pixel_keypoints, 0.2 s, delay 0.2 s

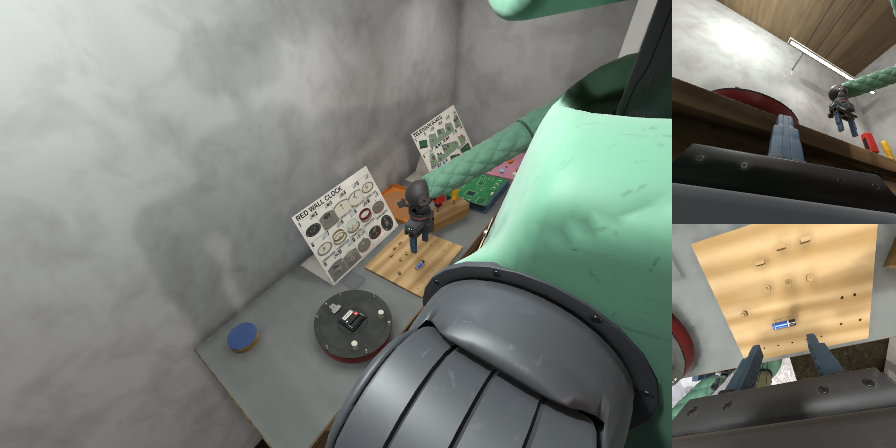R 294 70 1105, 16 79 60, 68 -53 51, 62. L 196 407 955, -39 -90 -18, 84 -43 34, 0. Base. Camera 888, -16 -78 -60

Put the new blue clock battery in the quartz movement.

R582505528576553527588534526 L576745500
